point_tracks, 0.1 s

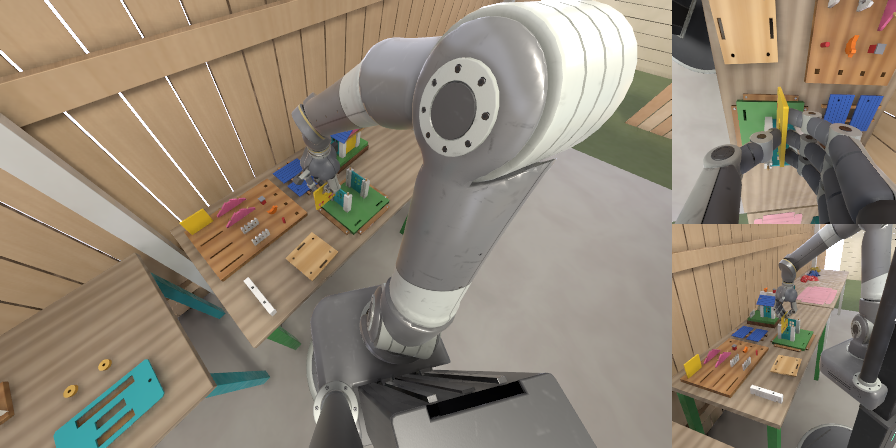R -40 -132 754, 2 36 93, -72 -65 26, 0, tips 0 -14 175, 30 9 178, 0 9 178, -30 10 177. Base. Camera 813, 0 -54 -84
0: (320.1, 162.2, 0.642)
1: (325.1, 185.7, 0.751)
2: (320.9, 182.1, 0.756)
3: (0.000, -0.014, 0.175)
4: (0.030, 0.009, 0.178)
5: (0.000, 0.009, 0.178)
6: (-0.030, 0.010, 0.177)
base: (0.000, 0.000, 0.000)

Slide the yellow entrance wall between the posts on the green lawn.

0: (338.5, 151.7, 0.655)
1: (341.1, 176.1, 0.765)
2: (336.9, 172.7, 0.770)
3: (0.000, 0.013, 0.161)
4: (0.030, -0.006, 0.171)
5: (0.000, -0.004, 0.171)
6: (-0.030, -0.004, 0.171)
